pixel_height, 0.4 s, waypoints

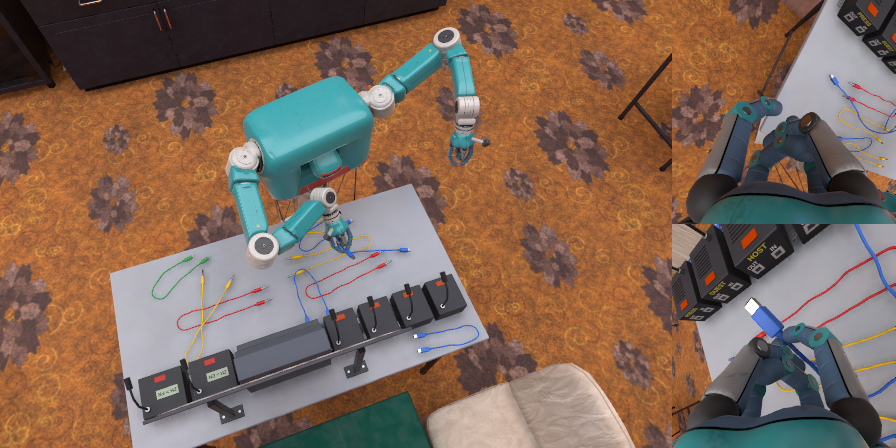R 53 1506 691, 37 75 -55, -42 66 62, 0, tips 0 16 97, 8 0 122, 0 -16 74, -6 0 120. L 461 1366 971, 5 91 -42, 9 -42 -90, 0, tips 0 -16 97, 12 0 123, 0 16 74, -12 0 123. Base. Camera 1659, 1 88 47, 100 -1 0

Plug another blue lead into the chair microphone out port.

R331270077517525509500t500507488i486500492m500498506r513500492 L458162292t500492487i500500500m500501505r500500500 B500500500
